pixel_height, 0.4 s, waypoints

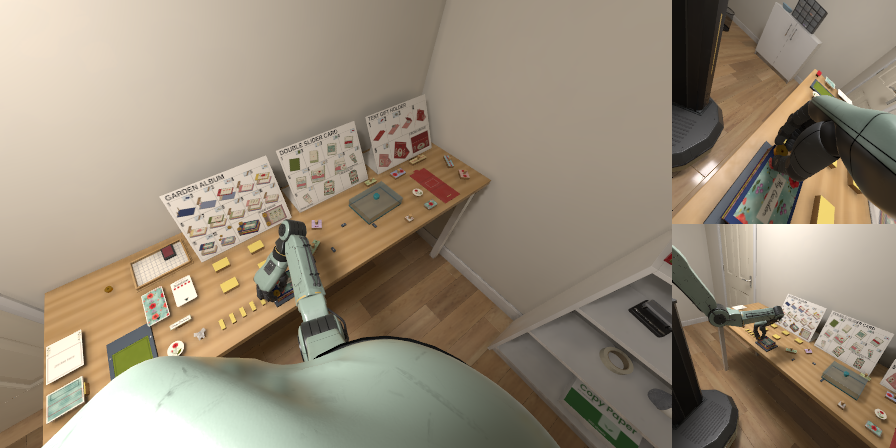R -213 869 369, -1 100 -2, -72 -2 -70, 17, tips 20 38 148, 30 72 150, 8 74 149, -13 48 76. Base. Head 33 52. Camera 928, 0 79 62, 100 0 0

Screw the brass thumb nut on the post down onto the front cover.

R276291060500571500485t500508498i500497499m500495498r500501495 B500500500
